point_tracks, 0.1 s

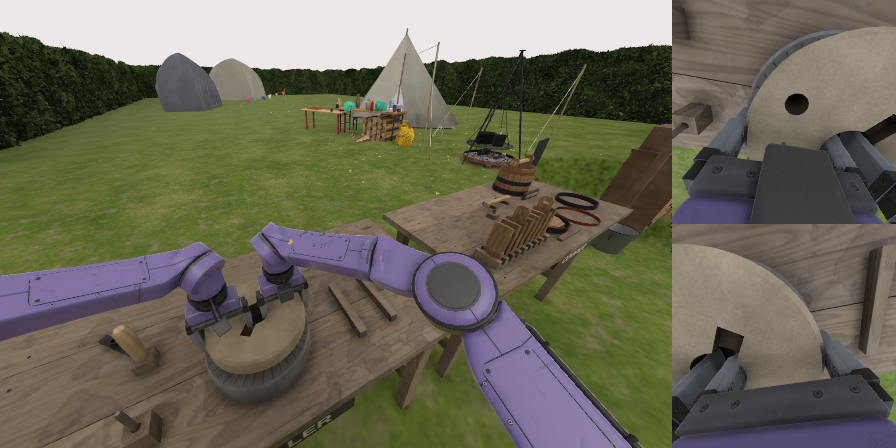R -129 220 580, 0 85 53, 88 -25 40, 90. L -254 256 524, 0 84 54, 88 -26 39, 90. Base. Camera 613, 0 -84 -54
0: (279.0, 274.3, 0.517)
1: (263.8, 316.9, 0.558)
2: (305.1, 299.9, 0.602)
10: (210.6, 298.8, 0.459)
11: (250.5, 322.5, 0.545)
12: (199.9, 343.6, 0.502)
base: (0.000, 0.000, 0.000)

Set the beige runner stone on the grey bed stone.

0: (277.1, 277.0, 0.512)
1: (263.9, 318.3, 0.557)
2: (301.8, 302.6, 0.596)
10: (208.3, 301.0, 0.455)
11: (246.5, 325.9, 0.538)
12: (199.8, 345.1, 0.499)
